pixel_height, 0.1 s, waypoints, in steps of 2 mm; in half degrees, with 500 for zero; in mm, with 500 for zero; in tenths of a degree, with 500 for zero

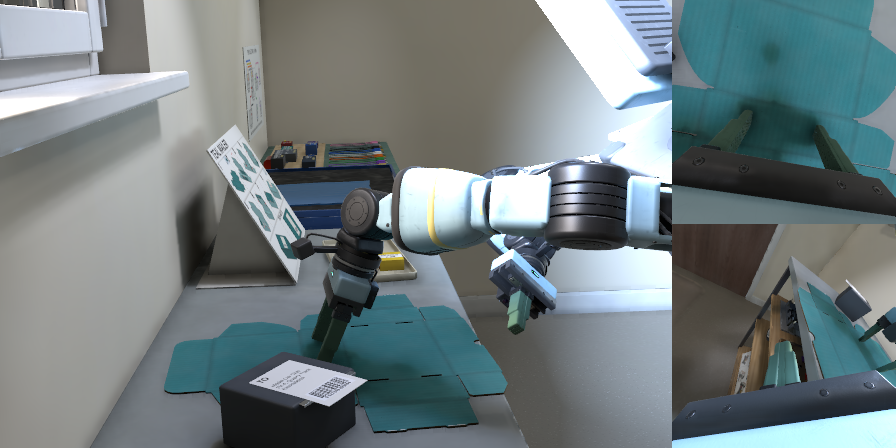R 265 455 1182, -30 39 -87, -70 -71 -7, 0. L -38 444 1103, -39 92 -3, -9 0 100, 85. Base. Camera 1282, -1 23 97, 100 4 0

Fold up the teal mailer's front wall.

R516323414500500500500 L348344413504500478499 B500500500
